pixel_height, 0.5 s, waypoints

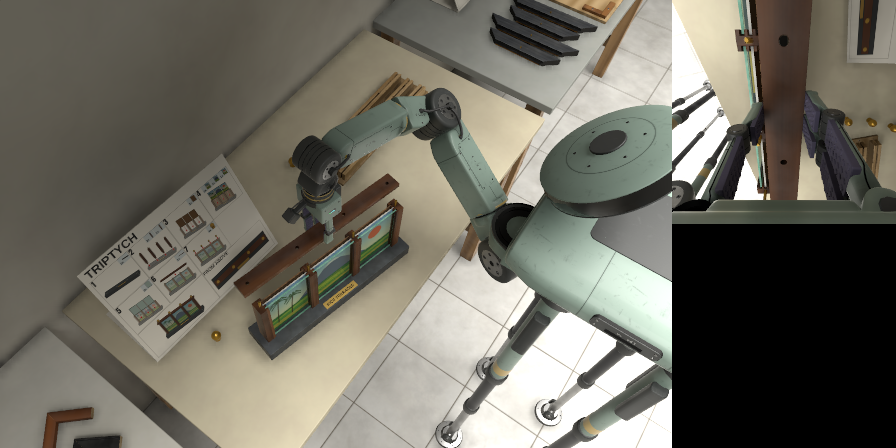R -36 1101 669, 0 100 1, -64 0 76, 39. Base. Camera 1360, 0 85 53, 100 0 0

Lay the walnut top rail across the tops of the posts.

R328238252500500500490 B500500500
